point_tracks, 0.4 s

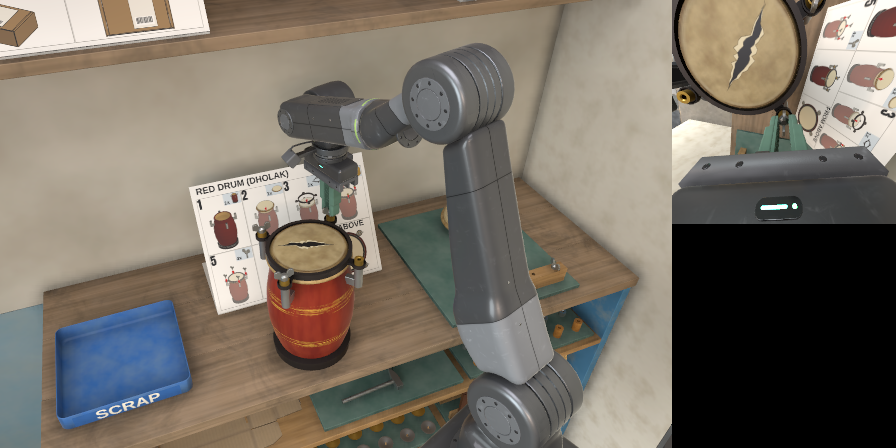R -11 -35 1133, 0 79 62, -64 -47 60, 13. Base. Camera 967, 0 -79 -62
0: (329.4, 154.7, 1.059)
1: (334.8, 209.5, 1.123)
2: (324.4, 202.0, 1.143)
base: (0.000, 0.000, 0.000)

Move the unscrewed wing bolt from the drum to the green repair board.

0: (329.2, 154.7, 1.058)
1: (334.4, 205.7, 1.132)
2: (324.5, 205.8, 1.132)
